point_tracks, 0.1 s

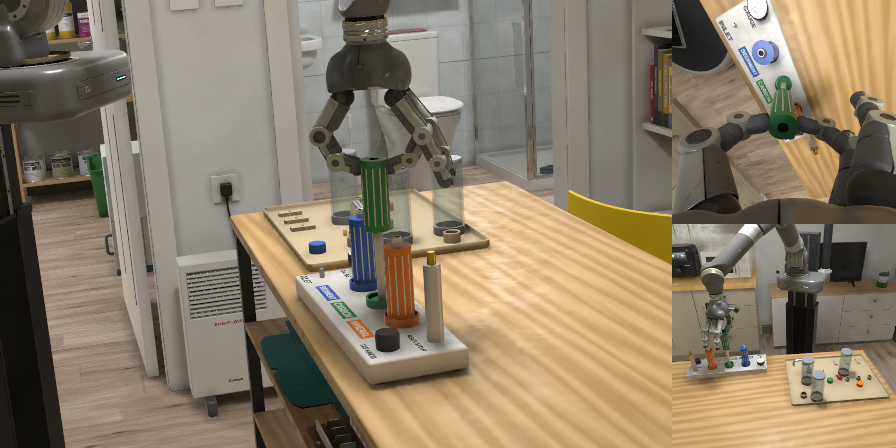R 53 -72 1518, 8 96 26, 98 -2 -21, 29, tips 0 -29 158, 30 95 176, 0 24 160, -30 98 176. Base. Camera 534, -7 -97 -25
0: (368.1, 82.1, 1.487)
1: (356.4, 170.8, 1.523)
2: (392.3, 169.6, 1.513)
3: (0.000, -0.029, 0.158)
4: (0.030, 0.095, 0.176)
5: (0.000, 0.024, 0.160)
6: (-0.030, 0.098, 0.176)
base: (0.000, 0.000, 0.000)

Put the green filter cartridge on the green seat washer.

0: (369.5, 105.9, 1.495)
1: (363.2, 193.4, 1.530)
2: (388.4, 192.6, 1.523)
3: (0.000, -0.023, 0.156)
5: (0.000, 0.015, 0.156)
6: (-0.030, 0.097, 0.176)
